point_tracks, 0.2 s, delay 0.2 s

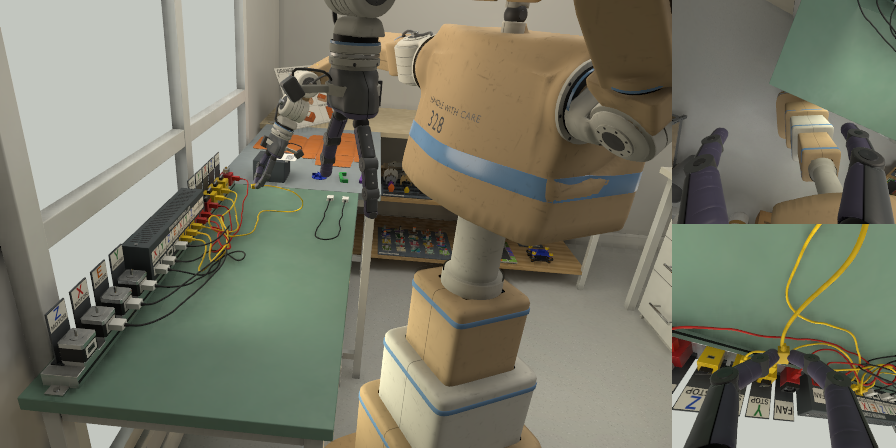R -223 -118 1405, -46 86 23, 32 40 -86, 8, tips 0 -13 146, 0 11 146. L 14 -50 640, -5 91 42, -37 -40 84, 126, tips 0 75 146, 0 -74 147. Base. Camera 583, 5 -91 -42
0: (274.9, 144.3, 1.378)
1: (256.0, 180.3, 1.417)
2: (257.8, 183.5, 1.394)
3: (0.000, -0.013, 0.146)
4: (0.000, 0.011, 0.146)
10: (351.5, 90.2, 0.590)
11: (325.7, 167.0, 0.701)
12: (369.6, 205.3, 0.579)
13: (0.000, 0.075, 0.146)
14: (0.000, -0.074, 0.147)
base: (0.000, 0.000, 0.000)

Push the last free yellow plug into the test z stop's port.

0: (267.0, 147.6, 1.448)
1: (250.5, 180.1, 1.502)
2: (249.3, 182.3, 1.484)
3: (0.000, 0.022, 0.122)
4: (0.000, -0.036, 0.106)
10: (351.0, 90.3, 0.590)
11: (325.4, 167.0, 0.701)
12: (369.2, 205.4, 0.579)
